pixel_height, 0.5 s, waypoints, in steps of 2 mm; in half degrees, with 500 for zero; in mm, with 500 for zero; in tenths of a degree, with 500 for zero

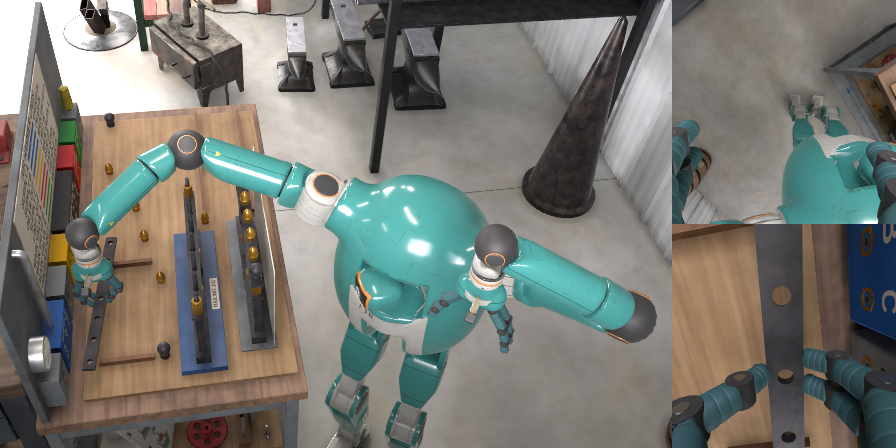R -486 1500 1110, 0 100 0, -100 0 -8, 21, tips 0 -18 143, 12 20 145, -12 20 146. L 321 1170 829, 0 100 0, -89 0 45, 126, tips 0 75 145, 12 -74 147, -12 -74 147. Base. Camera 2446, 4 73 68, 100 -6 0

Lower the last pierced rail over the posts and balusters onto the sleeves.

R122250494461495504485t500538474i500466483m500466483 L469325638 B500500500
